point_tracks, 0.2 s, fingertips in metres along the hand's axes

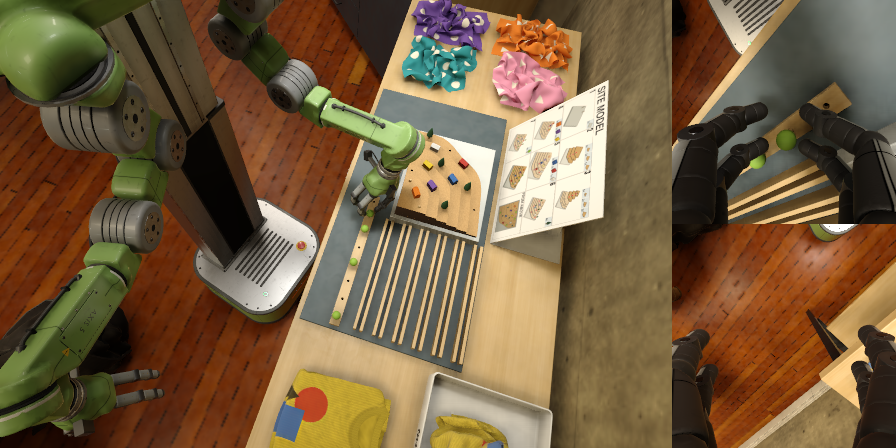R -405 328 732, -2 43 90, 91 -37 19, 126, tips 18 -74 147, 18 74 147, -18 74 147, -18 -74 147. L 88 -52 1103, -26 52 81, 85 -27 45, 27, tips 19 21 147, 18 -22 146, -18 -22 147, -18 22 146. Base. Camera 1028, 1 -43 -90
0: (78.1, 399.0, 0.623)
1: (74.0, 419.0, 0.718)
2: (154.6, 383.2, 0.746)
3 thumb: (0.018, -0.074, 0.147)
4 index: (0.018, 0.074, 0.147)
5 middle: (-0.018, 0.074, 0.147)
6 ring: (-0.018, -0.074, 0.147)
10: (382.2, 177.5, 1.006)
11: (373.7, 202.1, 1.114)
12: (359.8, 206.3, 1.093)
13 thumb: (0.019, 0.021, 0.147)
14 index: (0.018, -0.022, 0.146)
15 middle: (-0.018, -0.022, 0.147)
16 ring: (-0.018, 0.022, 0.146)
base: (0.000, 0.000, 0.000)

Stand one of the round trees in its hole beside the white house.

0: (78.1, 399.1, 0.623)
1: (74.1, 419.0, 0.718)
2: (154.7, 383.2, 0.746)
10: (381.7, 179.6, 1.015)
11: (373.1, 203.8, 1.122)
12: (359.9, 207.9, 1.102)
13 thumb: (0.019, 0.019, 0.147)
14 index: (0.018, -0.021, 0.146)
15 middle: (-0.018, -0.021, 0.147)
16 ring: (-0.018, 0.021, 0.146)
